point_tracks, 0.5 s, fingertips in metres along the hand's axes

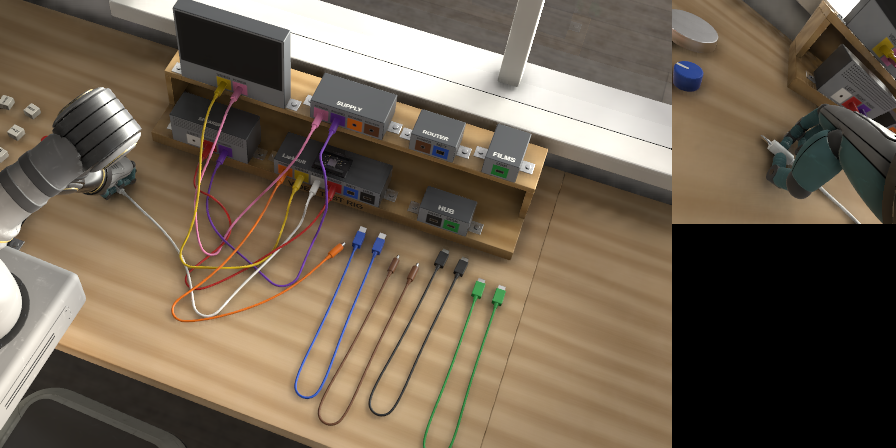R -389 -61 1691, -12 49 86, 68 -59 43, 0, tips 15 29 89, 16 47 91, 5 37 55. Base. Camera 2160, 4 -56 -83
0: (112.2, 151.5, 1.587)
1: (113.5, 192.2, 1.686)
2: (122.3, 185.7, 1.695)
3 thumb: (0.015, 0.029, 0.089)
4 index: (0.016, 0.047, 0.091)
5 middle: (0.005, 0.037, 0.055)
base: (0.000, 0.000, 0.000)

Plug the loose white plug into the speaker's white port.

0: (112.6, 132.6, 1.548)
1: (116.9, 177.0, 1.647)
2: (127.4, 172.1, 1.653)
3 thumb: (0.017, 0.046, 0.079)
4 index: (0.019, 0.030, 0.079)
5 middle: (0.005, 0.038, 0.052)
